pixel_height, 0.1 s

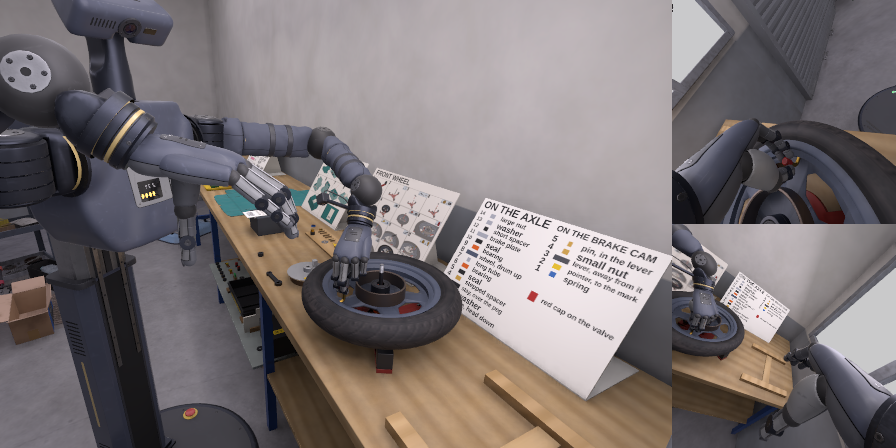R -108 156 382, 25 97 7, 93 -26 27, 96, tips 15 -11 124, 21 103 125, 4 105 126, -13 105 122, -28 103 103. L 26 401 717, 0 100 0, 33 0 95, 9, tips 15 -35 124, 24 -58 125, 7 -61 126, -10 -43 58, -22 -41 52. Base. Camera 523, 1 34 94, 100 -2 0

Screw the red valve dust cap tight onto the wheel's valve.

Rt500500500i500502500m501500500r500501500l500500500 L343284122500500500514t500509500i500490500m500492500r500500502l501501502 B500500500
